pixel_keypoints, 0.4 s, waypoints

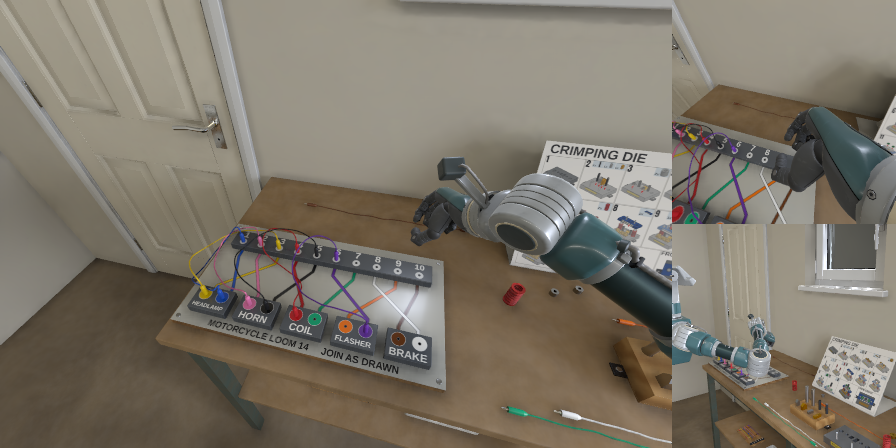R 142 9 536, -52 50 69, 28 -67 69, 11, tips 17 28 106, 17 66 108, 6 43 74, -10 40 66, -21 39 60. Base. Camera 1431, 0 -72 -69

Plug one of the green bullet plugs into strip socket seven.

R724555313644614339643586353t500500500i500500500m500500500r500500500l500501500 B500500500
